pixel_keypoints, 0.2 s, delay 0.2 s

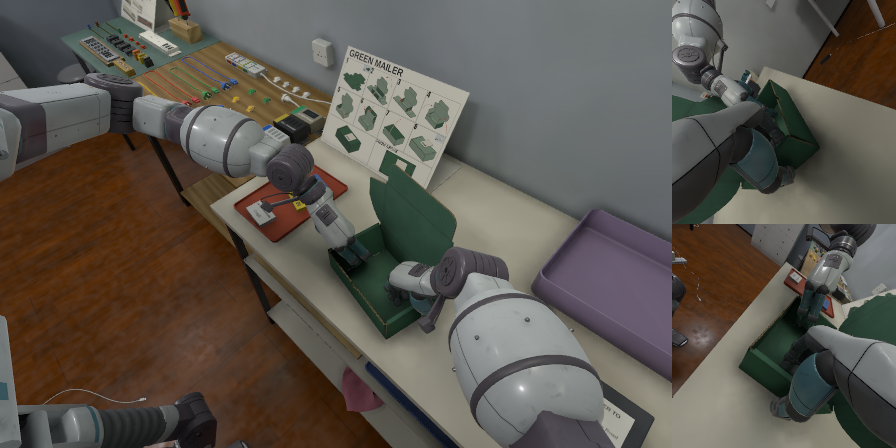R 164 183 822, 16 68 72, -59 -52 62, 52, tips 22 22 153, 30 95 154, 6 94 154. L 38 63 924, 41 46 79, -52 -59 62, 29, tips 22 -35 152, 29 -86 154, 5 -83 154. Base. Camera 778, -7 -65 -75

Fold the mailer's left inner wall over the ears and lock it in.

R570583519587649509559613519t500500499i502522500m500500501 L496508500510531500519548506t500500500i500501500m500500500 B500500500
